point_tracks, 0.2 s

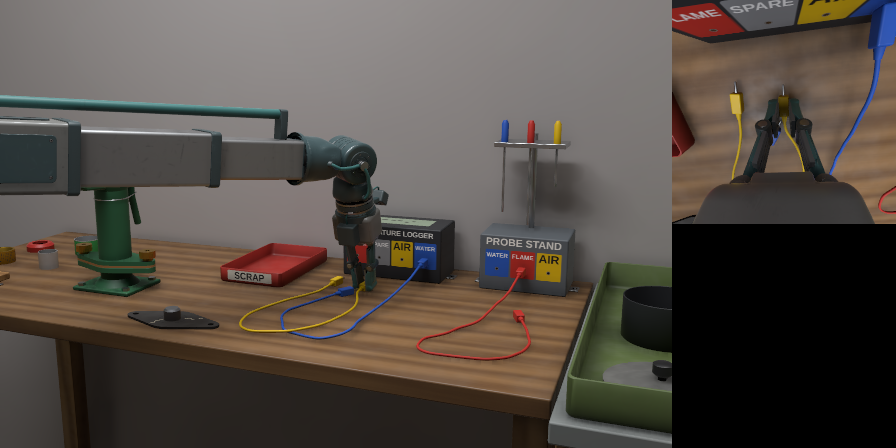R 50 99 1376, 12 90 42, 89 9 -45, 12. Base. Camera 400, -1 -98 -21
0: (355.6, 217.7, 1.325)
1: (355.1, 278.0, 1.383)
2: (371.5, 280.2, 1.369)
base: (0.000, 0.000, 0.000)

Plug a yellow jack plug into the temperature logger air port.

0: (360.9, 204.9, 1.323)
1: (362.9, 266.2, 1.378)
2: (373.3, 267.4, 1.369)
